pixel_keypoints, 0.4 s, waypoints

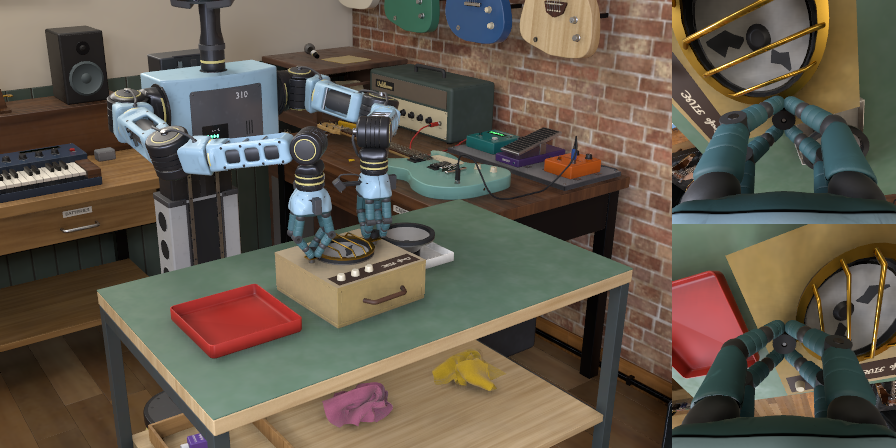R -52 51 1693, 1 94 35, 94 -13 32, 0, tips 19 -6 131, 19 9 131, -19 8 132, -19 -8 132. L 83 14 1783, 1 94 35, -27 -34 90, 0, tips 18 7 132, 19 -7 132, -19 -8 132, -19 9 132. Base. Camera 770, -1 -93 -36

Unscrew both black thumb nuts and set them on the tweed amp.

R473453500472537498478533503t500512494i500483491m500481491r500519491 L537430500531506500541510501t500488494i500520489m500521488r500481490 B500500500
